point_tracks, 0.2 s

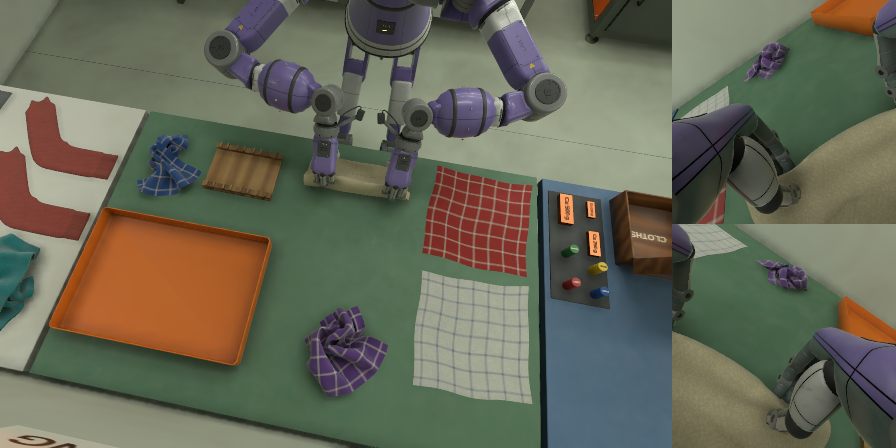R -15 -127 1055, 5 40 92, -18 90 -39, 14, tips 16 23 123, 21 52 124, 4 53 124, -12 51 122. L 143 -98 1046, -9 38 92, 19 -90 39, 16, tips 16 -25 123, 20 -54 124, 4 -57 124, -13 -55 122. Base. Camera 971, 2 -38 -93
0: (326.9, 153.2, 0.945)
1: (330.9, 172.5, 1.061)
2: (328.6, 182.8, 1.048)
3: (0.016, 0.023, 0.123)
4: (0.021, 0.052, 0.124)
5: (0.004, 0.053, 0.124)
6: (-0.012, 0.051, 0.122)
10: (396.8, 165.1, 0.936)
11: (387.2, 182.1, 1.053)
12: (385.4, 193.2, 1.039)
13: (0.016, -0.025, 0.123)
14: (0.020, -0.054, 0.124)
15: (0.004, -0.057, 0.124)
16: (-0.013, -0.055, 0.122)
base: (0.000, 0.000, 0.000)

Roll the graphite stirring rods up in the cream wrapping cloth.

0: (326.9, 152.8, 0.943)
1: (330.5, 173.7, 1.057)
2: (329.0, 180.8, 1.048)
3: (0.016, 0.029, 0.122)
4: (0.020, 0.046, 0.123)
5: (0.004, 0.047, 0.123)
6: (-0.012, 0.047, 0.122)
10: (396.9, 164.9, 0.934)
11: (387.0, 183.5, 1.050)
12: (385.7, 191.6, 1.039)
13: (0.016, -0.031, 0.122)
14: (0.020, -0.049, 0.123)
15: (0.004, -0.052, 0.124)
16: (-0.013, -0.050, 0.122)
